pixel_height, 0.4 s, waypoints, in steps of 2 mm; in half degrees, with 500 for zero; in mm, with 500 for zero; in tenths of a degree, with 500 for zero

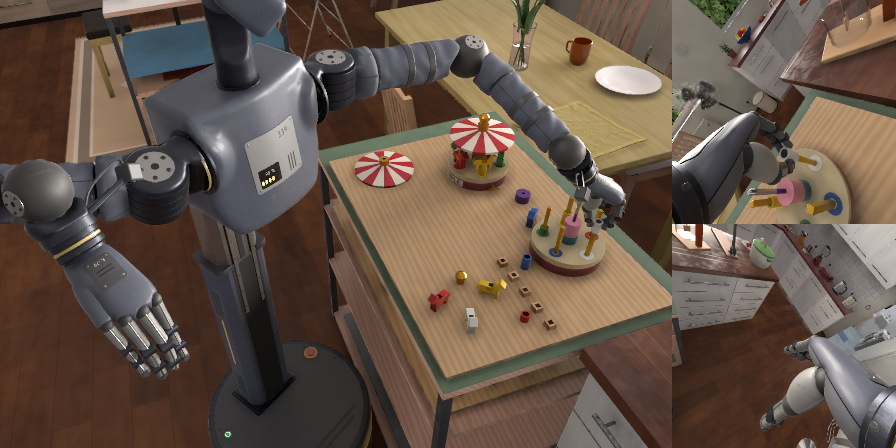R -271 574 441, 0 100 0, 76 0 -65, 96, tips 15 -12 123, 21 106 124, 4 106 125, -13 107 122, -28 104 102. L 558 882 950, 4 100 7, -99 3 12, 14, tips 14 -32 124, 24 -61 125, 6 -61 125, -10 -43 56, -22 -42 51. Base. Camera 1903, -4 67 74, 100 5 0

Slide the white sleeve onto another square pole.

R150332665 L592237486500500499486t501492498i499504499m500504498r500500500l501500501 B500500500
